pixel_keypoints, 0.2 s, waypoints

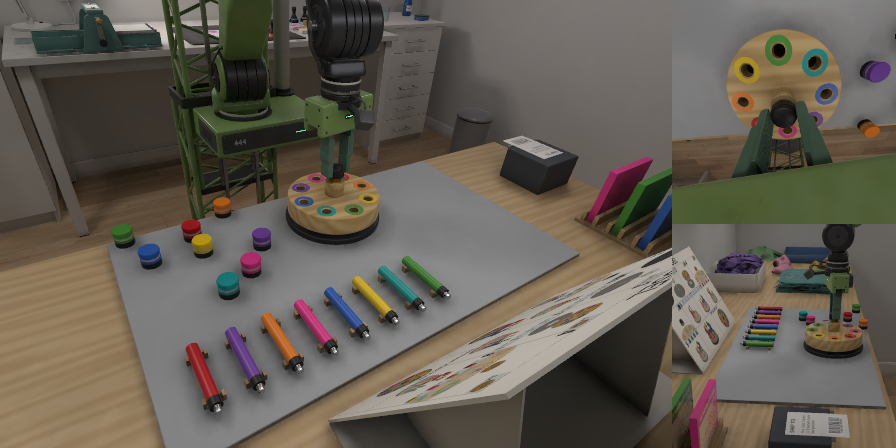R -1 -92 723, -6 82 57, -74 35 -57, 30. Base. Camera 442, 6 -82 -57

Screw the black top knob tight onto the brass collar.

R502327502510417506485432497
